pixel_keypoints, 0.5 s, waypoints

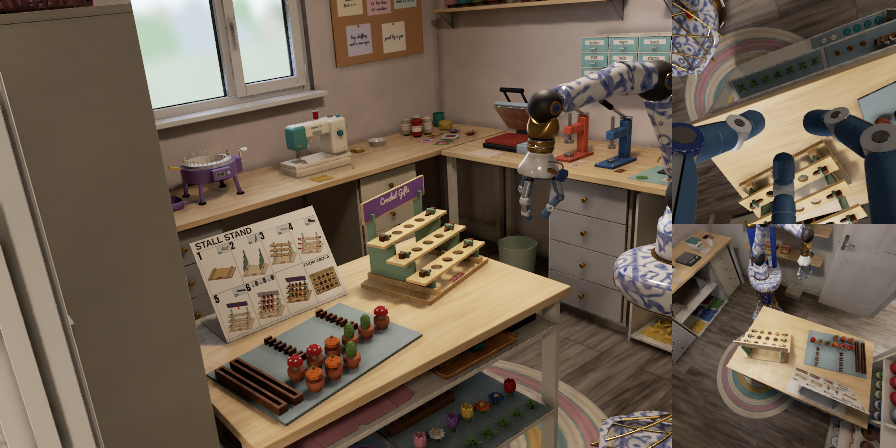R 470 -29 1477, 1 93 36, -97 -7 23, 34, tips 0 -25 146, 22 13 146, -22 12 147. Base. Camera 1661, -10 -94 -33

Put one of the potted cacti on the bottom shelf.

R699407502704481503684479502t500500500i500500500m500500500 B513595339
